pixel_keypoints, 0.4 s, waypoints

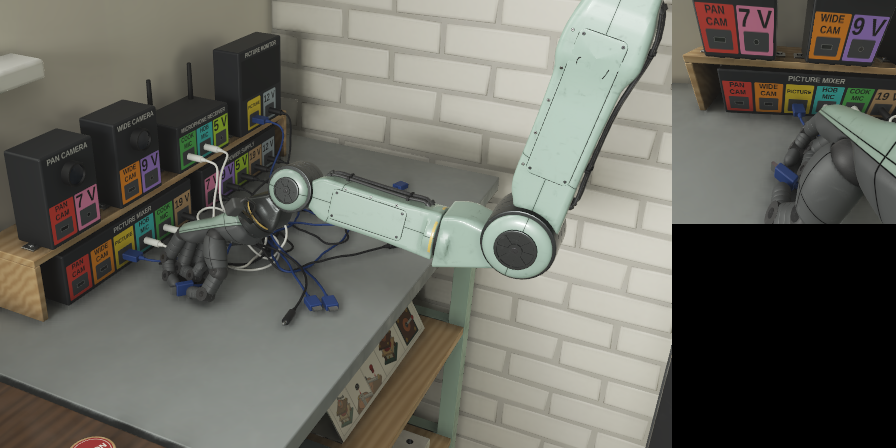R -244 113 1311, -37 93 6, -73 -33 60, 12, tips 22 35 129, 23 79 131, 8 52 90, -14 48 79. Base. Camera 707, 2 -89 -46

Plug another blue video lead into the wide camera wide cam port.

R373498499352607500341597498t500500500i500500500m500500500r500500500 B500500500
